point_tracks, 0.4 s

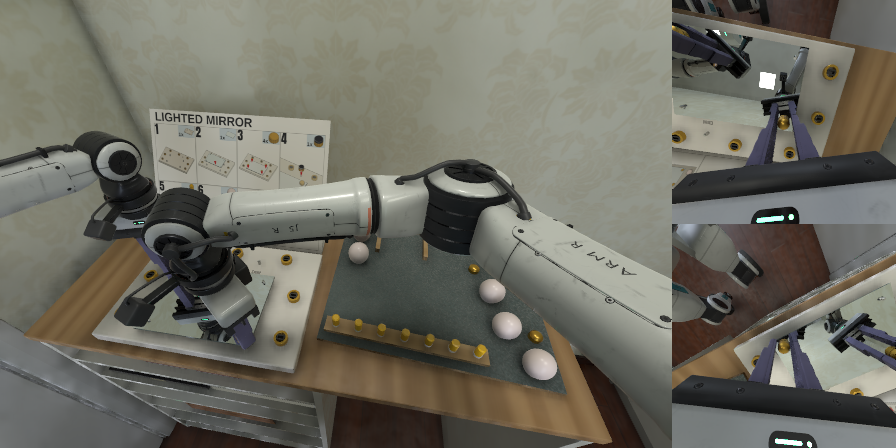R -163 185 479, 0 72 70, -71 -49 51, 29. L -324 90 577, -1 72 70, -99 11 -12, 29. Base. Head -11 44. Camera 1340, 0 -72 -70
0: (219.5, 293.1, 0.395)
1: (247.7, 341.0, 0.467)
2: (232.5, 321.5, 0.491)
10: (151.7, 225.1, 0.493)
11: (165.5, 267.9, 0.574)
12: (190.4, 264.9, 0.580)
base: (0.000, 0.000, 0.000)
head: (-0.191, 0.769)

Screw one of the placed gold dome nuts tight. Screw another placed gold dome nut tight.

0: (219.6, 292.6, 0.395)
1: (254.4, 329.5, 0.481)
2: (225.5, 332.2, 0.477)
10: (151.9, 224.3, 0.493)
11: (167.5, 274.3, 0.562)
12: (187.8, 258.0, 0.592)
